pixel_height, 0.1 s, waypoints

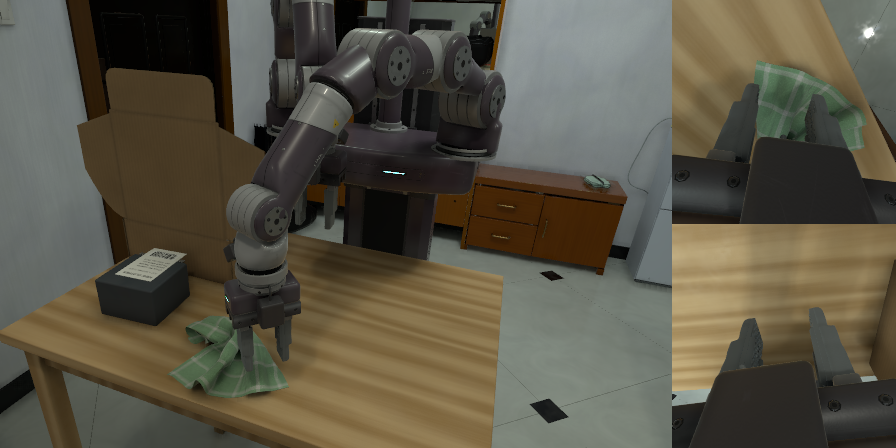R -26 316 736, 0 100 1, -96 0 27, 43. L -87 446 527, 1 100 0, -90 1 -43, 43. Base. Camera 510, 2 41 91, 100 -4 0

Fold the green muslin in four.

R314217193501501500500 L264353063500502501500 B500500500
